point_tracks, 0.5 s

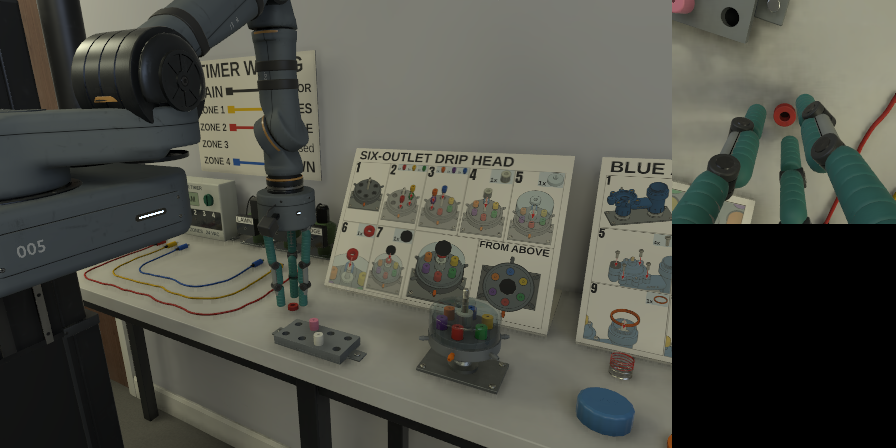R -80 132 840, 4 96 27, -88 16 -45, 31. Base. Camera 388, -4 -96 -28
0: (287.5, 232.6, 0.807)
1: (304.2, 291.5, 0.851)
2: (278.8, 298.0, 0.828)
base: (0.000, 0.000, 0.000)

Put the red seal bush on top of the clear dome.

0: (287.8, 238.9, 0.810)
1: (301.4, 298.1, 0.852)
2: (282.5, 303.0, 0.835)
